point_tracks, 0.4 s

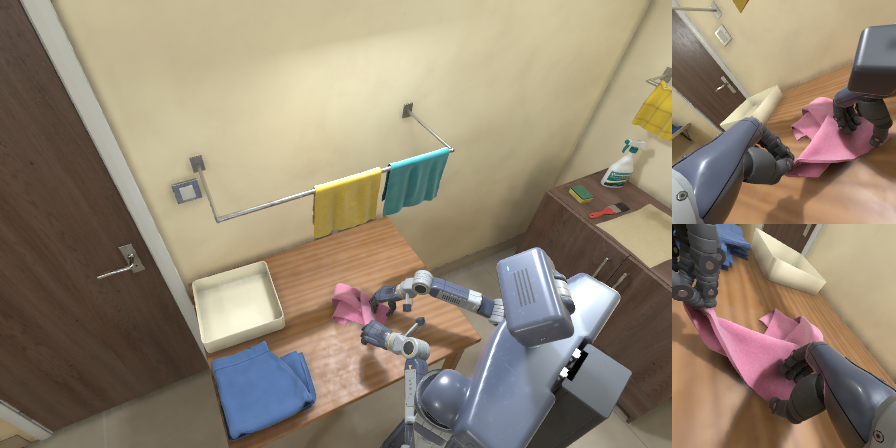R 179 344 1560, -7 76 64, -94 -26 20, 35, tips 15 22 125, 21 72 125, 4 72 125, -12 73 122, -28 75 109. L 127 393 1417, -17 44 88, 78 61 -15, 0, tips 17 -45 123, 21 -52 126, 5 -52 125, -12 -47 121, -28 -49 109. Base. Camera 2159, 0 -70 -72
0: (385.6, 290.9, 1.483)
1: (387.6, 313.1, 1.555)
2: (374.0, 308.8, 1.566)
3: (0.015, 0.022, 0.125)
4: (0.021, 0.072, 0.125)
5: (0.004, 0.072, 0.125)
6: (-0.012, 0.073, 0.122)
7: (-0.028, 0.075, 0.109)
10: (379.9, 326.8, 1.311)
11: (373.1, 335.6, 1.415)
12: (368.6, 332.0, 1.418)
13: (0.017, -0.045, 0.123)
14: (0.021, -0.052, 0.126)
15: (0.005, -0.052, 0.125)
16: (-0.012, -0.047, 0.121)
17: (-0.028, -0.049, 0.109)
base: (0.000, 0.000, 0.000)

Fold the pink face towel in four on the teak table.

0: (385.5, 291.3, 1.485)
1: (386.0, 313.0, 1.558)
2: (375.6, 309.7, 1.566)
3: (0.015, 0.030, 0.125)
4: (0.021, 0.065, 0.125)
5: (0.004, 0.066, 0.125)
6: (-0.012, 0.065, 0.122)
7: (-0.028, 0.067, 0.109)
10: (379.9, 326.6, 1.311)
11: (373.1, 335.5, 1.415)
12: (368.6, 331.9, 1.418)
13: (0.020, -0.077, 0.105)
14: (0.019, -0.029, 0.115)
15: (0.005, -0.042, 0.119)
